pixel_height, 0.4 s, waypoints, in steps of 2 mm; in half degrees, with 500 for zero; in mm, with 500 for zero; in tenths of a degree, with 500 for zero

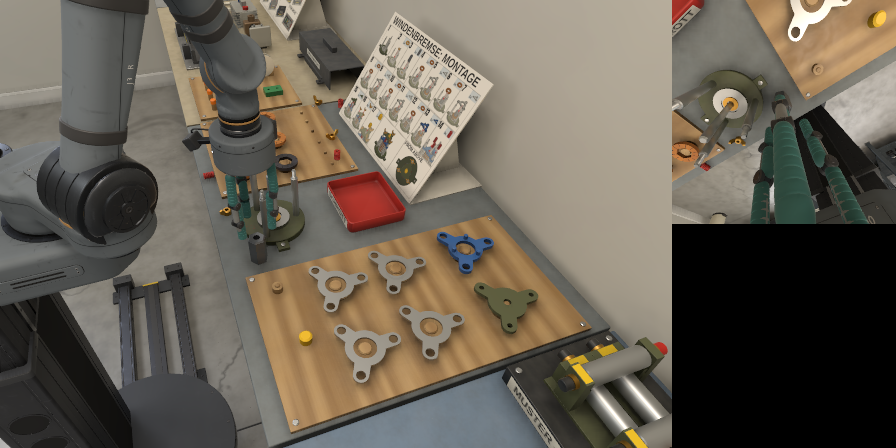R -143 596 647, -1 100 0, 49 0 -87, 50. Base. Camera 1549, 1 68 73, 100 -1 0

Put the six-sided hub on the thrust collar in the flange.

R256241450500500500500 B500500500
